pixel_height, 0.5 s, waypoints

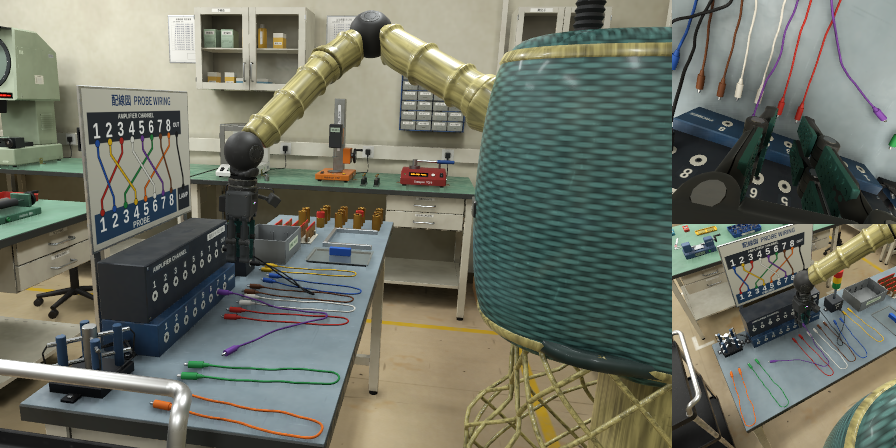R -211 340 1164, -5 100 1, -9 0 -100, 27. Base. Camera 492, 1 22 97, 100 -3 0

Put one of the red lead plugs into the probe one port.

R237286078499499500500 B500500500
